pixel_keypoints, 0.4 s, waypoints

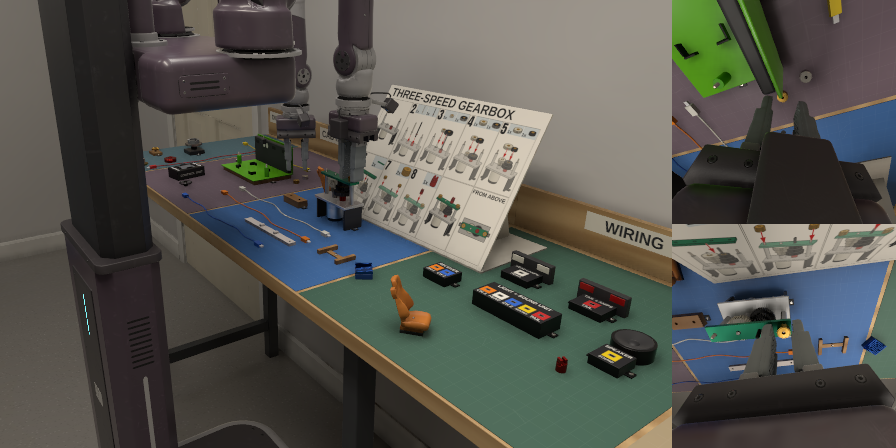R 31 -101 1227, -2 94 35, 65 28 -71, 23. L -99 -150 1542, 0 93 37, 100 -3 9, 29. Base. Camera 464, 1 -93 -36

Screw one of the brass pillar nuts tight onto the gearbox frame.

R517335500511422495518426506 L459340500 B500500500
